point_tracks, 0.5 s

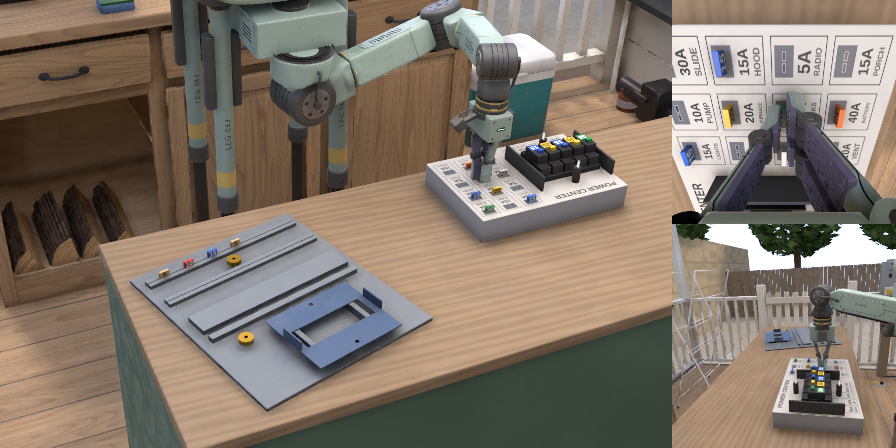R 298 -104 2061, -2 83 56, -40 -52 75, 4. Base. Camera 2005, 2 -83 -56
0: (488.7, 118.9, 1.993)
1: (485.7, 174.4, 2.052)
2: (479.5, 168.6, 2.070)
base: (0.000, 0.000, 0.000)

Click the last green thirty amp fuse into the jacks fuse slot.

0: (488.8, 118.0, 1.992)
1: (487.6, 175.3, 2.045)
2: (477.7, 165.9, 2.075)
